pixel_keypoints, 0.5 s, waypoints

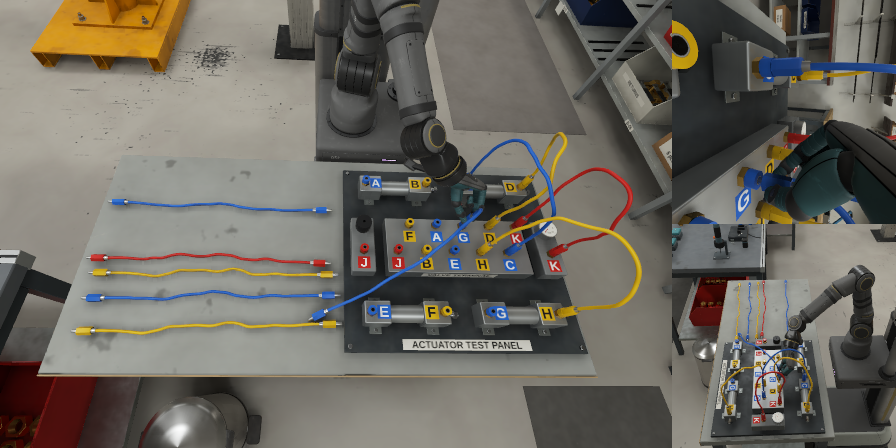R 282 -13 669, 15 90 42, 96 -23 17, 2, tips 11 30 104, 13 50 105, 5 38 53. Base. Camera 1482, 5 -44 -89

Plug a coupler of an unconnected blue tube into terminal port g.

R632410501627492502632490501t501503499i501497499m500500500 B500500500
